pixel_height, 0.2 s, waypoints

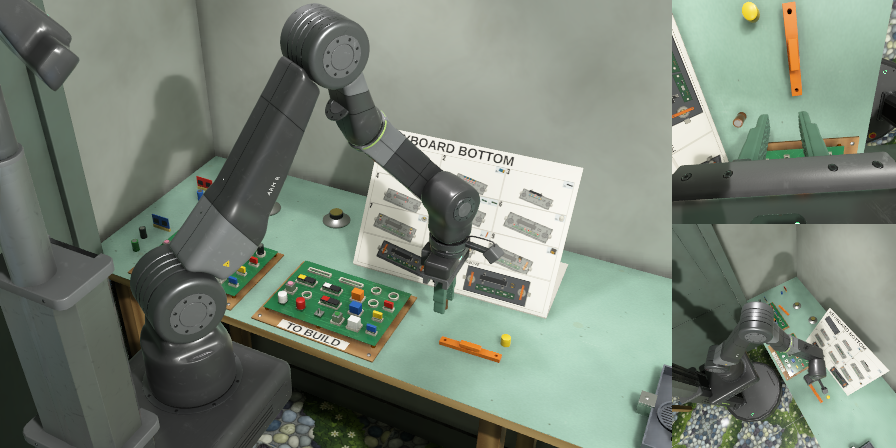R 180 952 1115, 0 100 1, -48 0 -88, 32. Base. Camera 1039, -1 57 82, 100 2 0

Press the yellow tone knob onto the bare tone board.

R475305084500500499500 B500500500
